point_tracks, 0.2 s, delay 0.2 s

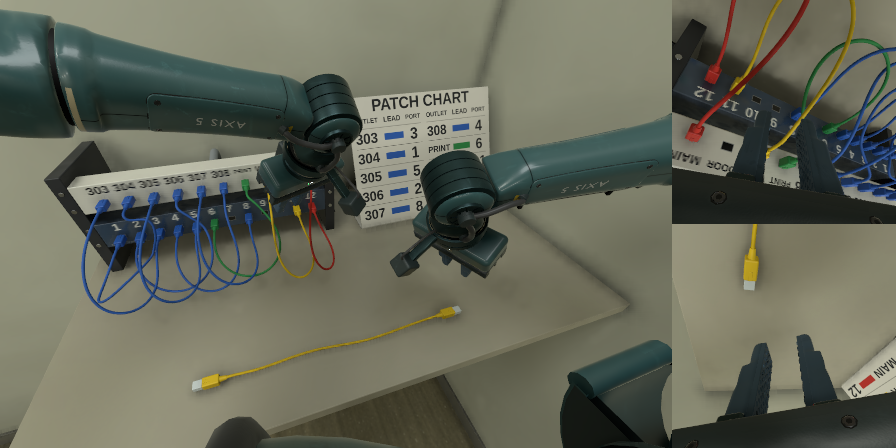R 199 64 457, 36 48 80, -66 -48 58, 23. L -82 -38 474, -35 37 86, -78 40 -49, 23. Base. Head -17 39. Camera 445, 0 -78 -63
0: (455.5, 227.6, 0.361)
1: (468.8, 269.6, 0.445)
2: (444.7, 255.0, 0.470)
10: (305.1, 161.0, 0.371)
11: (275.3, 205.0, 0.463)
12: (297.2, 196.0, 0.484)
base: (0.000, 0.000, 0.000)
head: (-0.301, 0.681)

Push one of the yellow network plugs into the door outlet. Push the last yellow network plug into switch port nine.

0: (436.3, 250.4, 0.378)
1: (460.5, 293.5, 0.448)
2: (441.7, 274.8, 0.478)
10: (295.7, 195.8, 0.350)
11: (256.2, 241.5, 0.427)
12: (275.4, 226.5, 0.455)
